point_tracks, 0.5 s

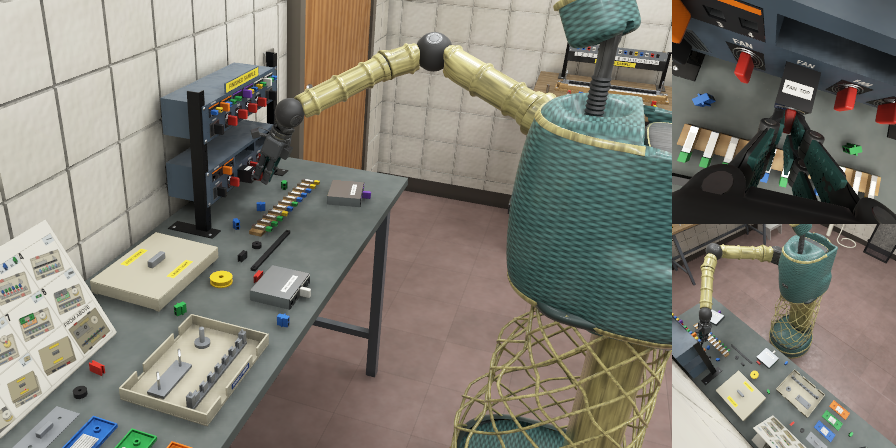R -226 -152 2125, -39 75 54, 34 -42 84, 11. Base. Camera 1851, 4 -89 -46
0: (275.7, 142.7, 2.060)
1: (260.1, 175.8, 2.112)
2: (264.5, 172.1, 2.138)
base: (0.000, 0.000, 0.000)

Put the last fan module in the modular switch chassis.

0: (259.1, 140.1, 2.076)
1: (244.8, 172.3, 2.132)
2: (247.7, 170.0, 2.149)
